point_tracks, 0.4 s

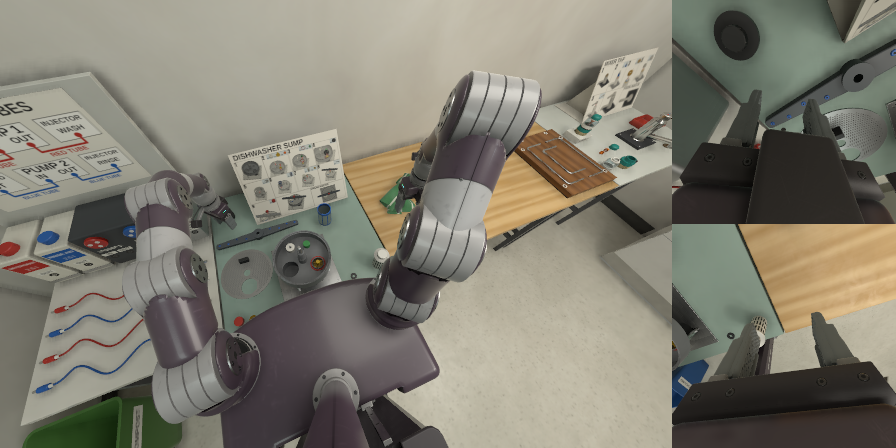R 238 -59 733, 0 51 86, 98 -17 10, 63. L -430 -5 880, 1 51 86, 91 35 -22, 52. Base. Camera 1689, 0 -50 -86
0: (419.8, 180.1, 0.629)
1: (395.7, 206.8, 0.728)
2: (419.6, 202.9, 0.737)
10: (210.7, 203.8, 0.777)
11: (233.0, 224.9, 0.872)
12: (218.4, 218.5, 0.888)
base: (0.000, 0.000, 0.000)

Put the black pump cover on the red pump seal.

0: (419.9, 180.1, 0.629)
1: (395.7, 206.8, 0.728)
2: (419.6, 202.9, 0.737)
10: (210.4, 205.2, 0.791)
11: (232.1, 225.9, 0.886)
12: (217.7, 219.4, 0.902)
